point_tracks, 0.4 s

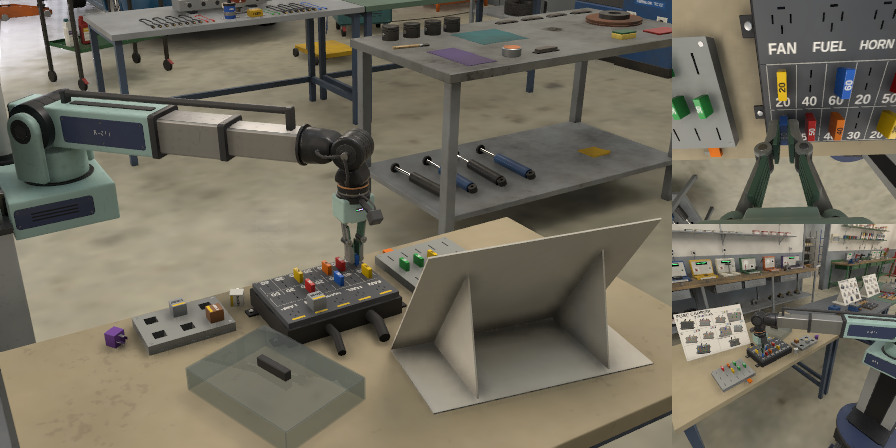R 37 62 1612, 2 91 42, -88 21 -42, 8. Base. Camera 812, -2 -91 -42
0: (352.3, 199.4, 1.562)
1: (358.8, 251.3, 1.617)
2: (347.1, 254.4, 1.606)
base: (0.000, 0.000, 0.000)

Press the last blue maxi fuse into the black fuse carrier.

0: (352.4, 203.5, 1.566)
1: (357.1, 255.5, 1.620)
2: (348.7, 257.7, 1.611)
